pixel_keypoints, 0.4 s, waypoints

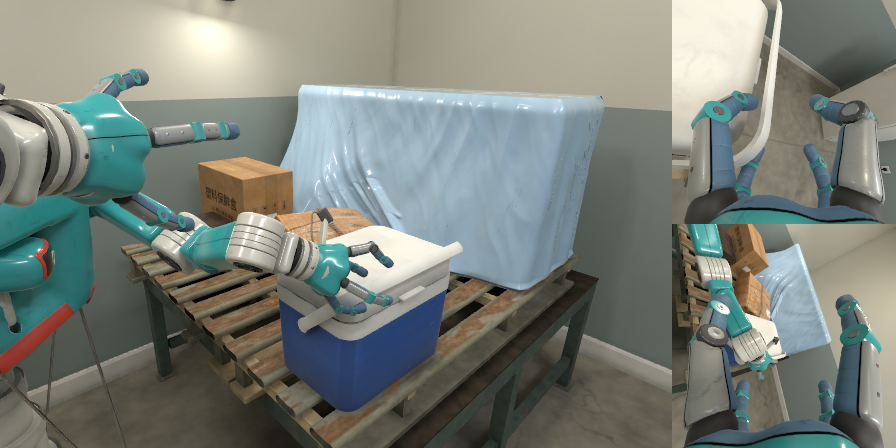R -169 -69 398, 16 -16 97, 95 -24 -19, 126, tips 0 -73 123, 72 0 123, 0 72 123, -72 0 123. L 60 99 670, 80 34 49, 48 -86 -18, 72, tips 0 42 123, 43 0 123, 0 -43 123, -42 0 123. Camera 748, 2 -94 -35

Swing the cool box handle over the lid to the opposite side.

R226389501 L476616494559617452525668505t500500500i499500499m500500499r499500500
